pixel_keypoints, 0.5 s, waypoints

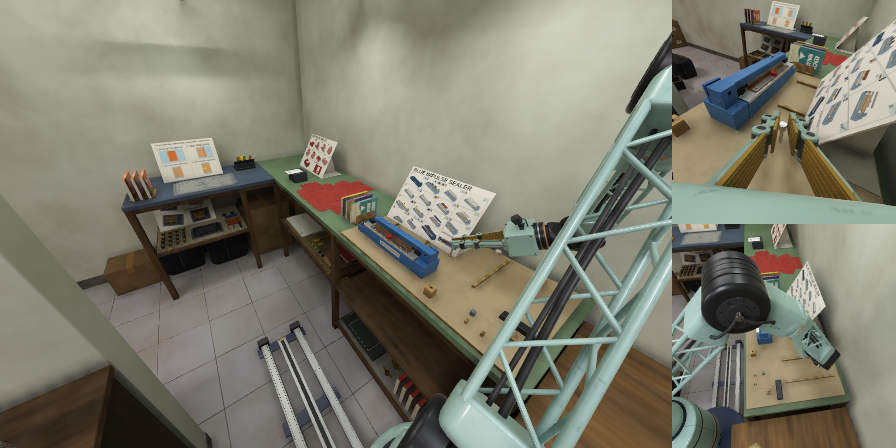R 489 75 904, -68 15 71, 61 -42 67, 16. Base. Camera 648, 0 -85 -53

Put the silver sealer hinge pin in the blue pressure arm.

R663508441625517451626512443 B500500500
